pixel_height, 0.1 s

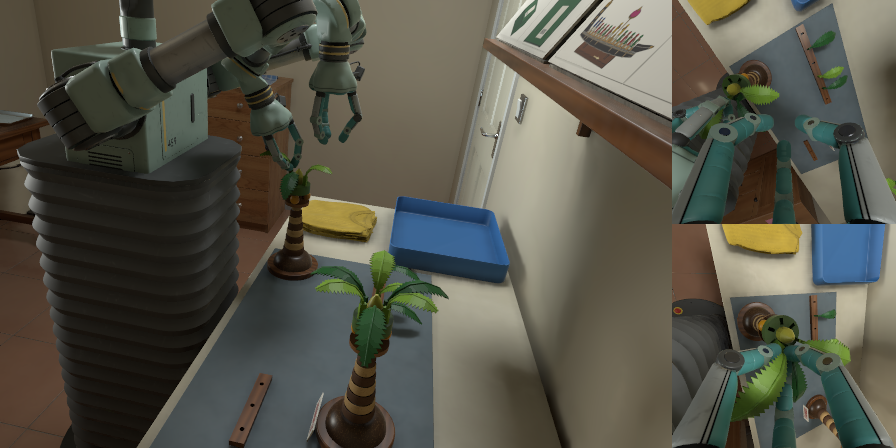R -74 357 1040, 42 90 13, 69 -22 -69, 2, tips 0 -12 146, 6 5 146, -6 4 146. L 16 261 971, 6 100 2, 99 -6 -13, 30, tips 0 23 147, 20 -11 147, -20 -12 147. Base. Camera 648, 4 43 90, 100 -10 0

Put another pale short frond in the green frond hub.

R288163290500500500498t499502499i494497497m504500498 L330134387500500500501t500500500i500500500m500500500 B500500500
